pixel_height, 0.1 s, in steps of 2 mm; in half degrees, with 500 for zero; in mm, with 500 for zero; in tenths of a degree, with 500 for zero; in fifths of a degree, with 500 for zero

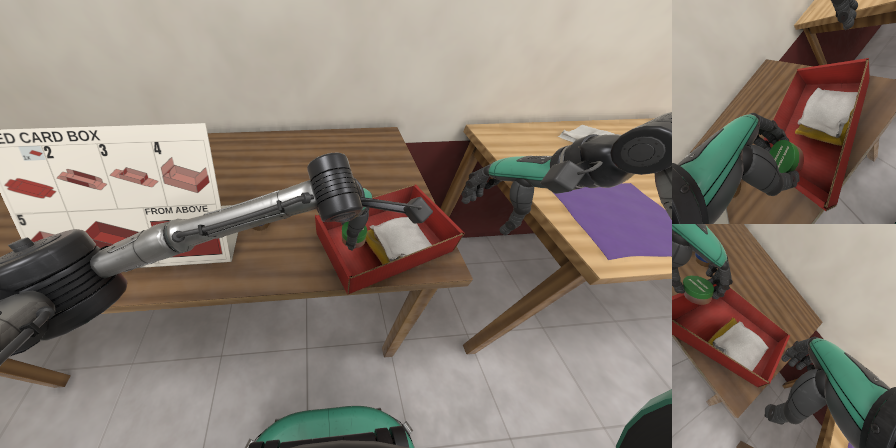R 282 331 326, 1 100 1, -42 0 91, 72, tips 15 3 124, 21 90 125, 4 91 125, -12 91 121, -28 92 108. L 42 388 321, 0 100 -1, -27 -1 -96, 43, tips 15 -17 124, 21 -75 125, 4 -75 126, -12 -68 122, -28 -70 109. Base. Head -5 42. Camera 1306, 1 75 66, 100 -1 0

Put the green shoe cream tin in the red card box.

R486210487500500500499t500500500i500500500m500500500r500500500l500501500 L364233458500501500485t502481497i499513498m501508498r500500500l500500500 B500500500
